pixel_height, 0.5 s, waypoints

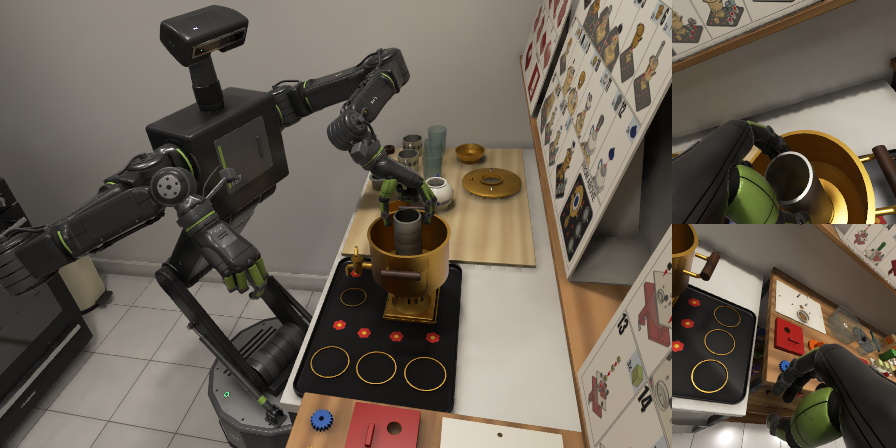R -228 572 665, -1 100 1, 81 1 -58, 18, tips 15 30 124, 23 63 126, 6 63 125, -10 40 66, -21 39 60. L 81 581 847, 0 96 -27, -100 0 -1, 65, tips 16 -7 124, 24 -86 126, 7 -87 126, -10 -40 63, -22 -39 57. Base. Camera 827, -7 56 82, 99 12 0

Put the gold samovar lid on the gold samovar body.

R248286255500500500523t500475502i498528502m499482476r500500500l500500500 L406218246500500500499t501500500i500500500m500499500r500500504l501501501 B500500500
